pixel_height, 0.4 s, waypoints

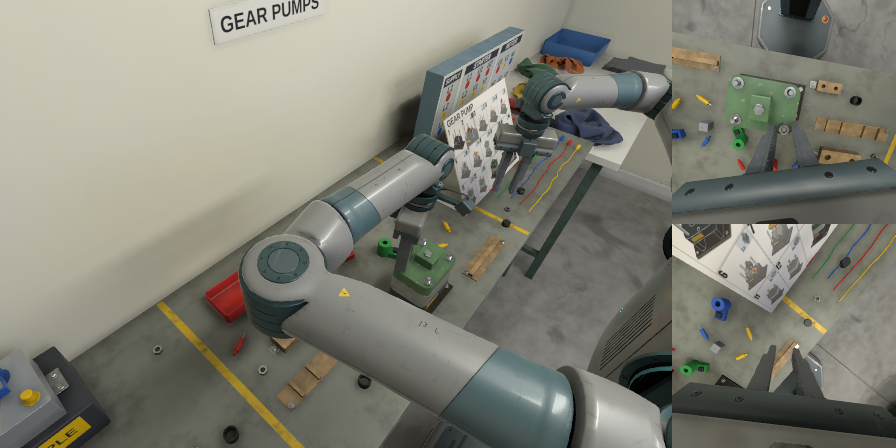R 469 605 796, 0 100 0, 98 0 -19, 30. L 171 619 542, 0 100 0, -38 0 -92, 27. Base. Camera 777, 3 69 72, 100 -4 0

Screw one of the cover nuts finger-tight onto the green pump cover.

R503186172 L402259158500385500500 B500499500
